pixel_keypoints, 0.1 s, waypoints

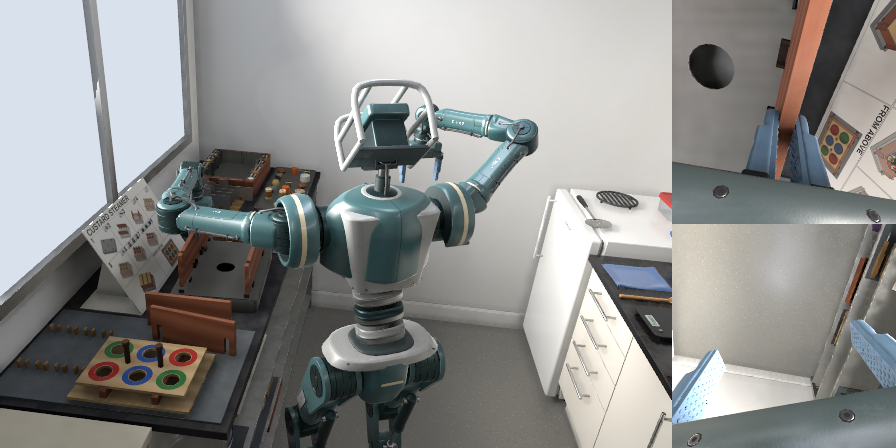R 269 -151 1866, -6 90 44, -94 9 -32, 110. L -453 27 1840, -7 90 44, -100 -8 1, 11. Base. Camera 1838, 6 -90 -44

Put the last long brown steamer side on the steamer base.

R586376500 L357468504356519504361519504 B500500500
